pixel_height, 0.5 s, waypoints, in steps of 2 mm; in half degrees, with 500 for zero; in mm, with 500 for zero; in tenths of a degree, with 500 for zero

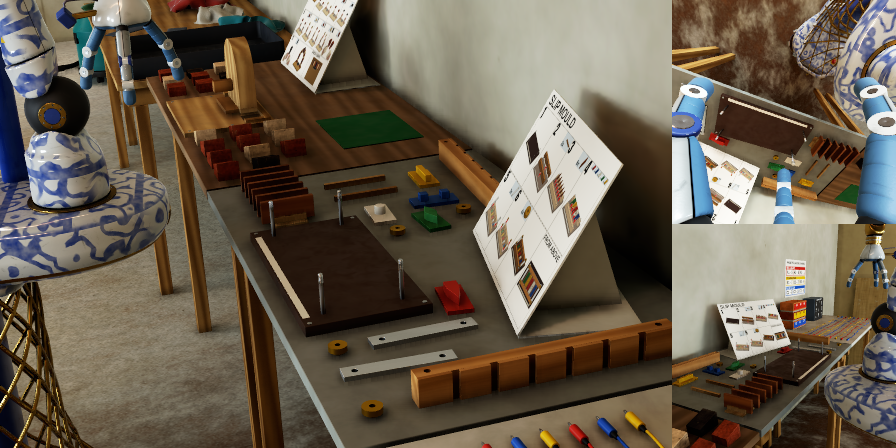R -340 390 1614, 0 100 0, -14 0 99, 142, tips 0 -82 147, 71 41 147, -71 41 147. Base. Camera 1638, -2 37 93, 100 7 0

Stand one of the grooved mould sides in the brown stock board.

R130081624 B514476500
